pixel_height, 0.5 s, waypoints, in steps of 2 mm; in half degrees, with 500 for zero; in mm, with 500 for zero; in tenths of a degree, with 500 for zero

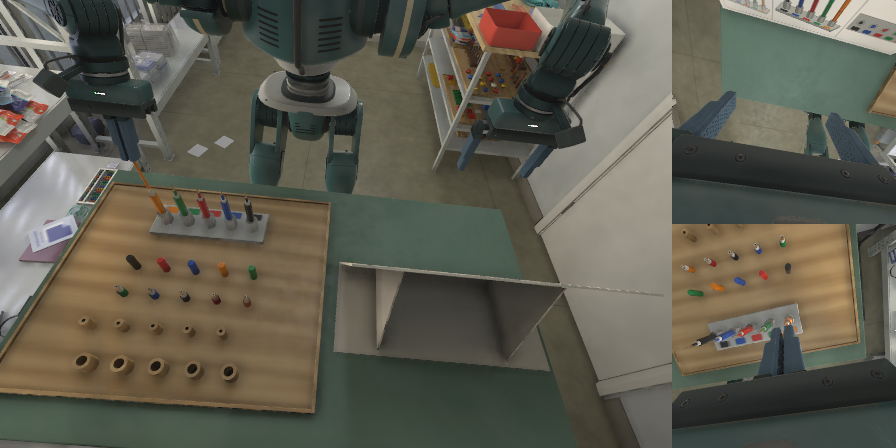R -330 402 429, -2 96 -29, -100 0 5, 3. L 327 377 429, 0 100 0, -100 0 6, 110. Base. Camera 1420, 7 80 59, 100 -9 0

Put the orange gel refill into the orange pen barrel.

R135162496500500500497 B500500500
